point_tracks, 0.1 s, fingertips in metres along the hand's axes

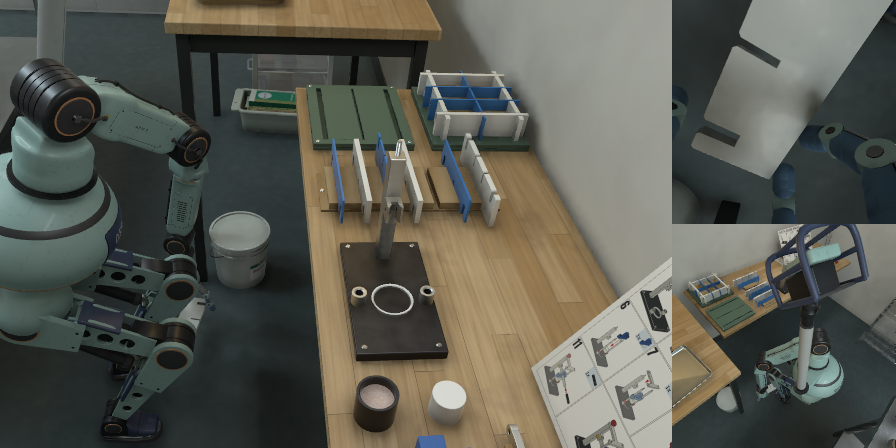R -449 234 1944, -9 77 63, -99 -16 6, 68, tips 0 -83 146, 18 11 147, -19 11 146. Base. Camera 1556, 7 -77 -64
0: (181.5, 272.5, 1.868)
1: (198.4, 303.9, 1.941)
2: (169.7, 299.1, 1.946)
3 thumb: (0.000, -0.083, 0.146)
4 index: (0.018, 0.011, 0.147)
5 middle: (-0.019, 0.011, 0.146)
base: (0.000, 0.000, 0.000)

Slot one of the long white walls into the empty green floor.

0: (181.5, 272.5, 1.868)
1: (198.2, 303.9, 1.941)
2: (170.1, 299.2, 1.946)
3 thumb: (0.000, -0.079, 0.146)
5 middle: (-0.018, 0.010, 0.146)
base: (0.000, 0.000, -0.001)
